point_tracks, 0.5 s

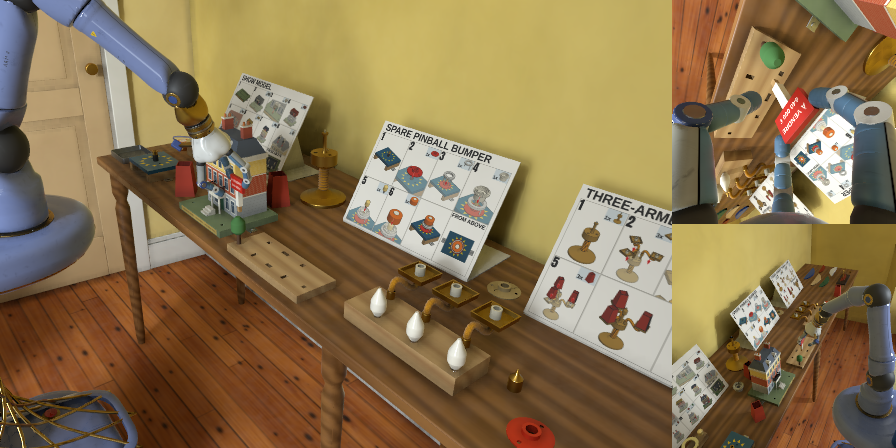R -242 -95 1314, 29 70 65, 72 -61 34, 54, tips 0 -33 145, 32 17 146, -32 17 146. Base. Camera 701, 4 -90 -44
0: (207.5, 140.6, 1.236)
1: (217.7, 191.3, 1.301)
2: (242.6, 172.5, 1.326)
3: (0.000, -0.033, 0.145)
4: (0.032, 0.017, 0.146)
5: (-0.032, 0.017, 0.146)
base: (0.000, 0.000, 0.000)

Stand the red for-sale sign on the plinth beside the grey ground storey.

0: (185.6, 140.7, 1.326)
1: (198.3, 186.4, 1.394)
2: (217.2, 172.4, 1.415)
3: (0.000, -0.033, 0.146)
4: (0.027, 0.016, 0.145)
5: (-0.028, 0.016, 0.145)
